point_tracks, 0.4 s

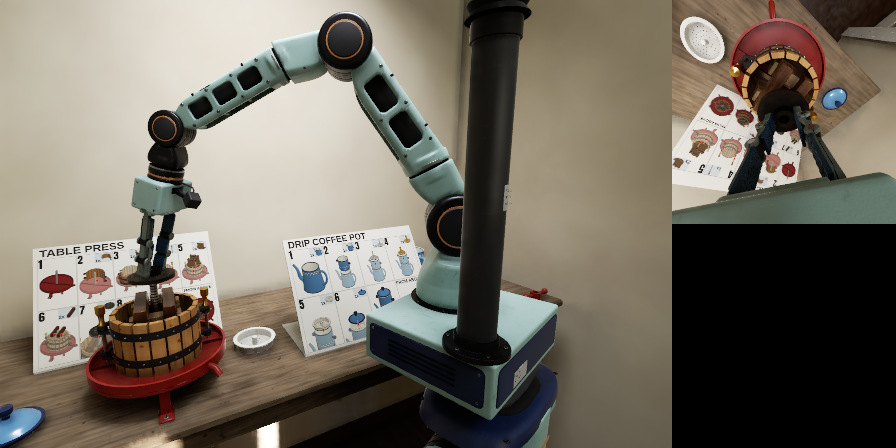R -382 81 724, -27 93 25, -21 19 -96, 33. Base. Camera 481, -1 -98 -19
0: (159.9, 207.9, 0.694)
1: (160.3, 258.4, 0.749)
2: (142.0, 266.0, 0.698)
base: (0.000, 0.000, 0.000)

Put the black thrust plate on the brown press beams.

0: (160.9, 212.2, 0.696)
1: (155.8, 264.5, 0.735)
2: (149.0, 267.5, 0.716)
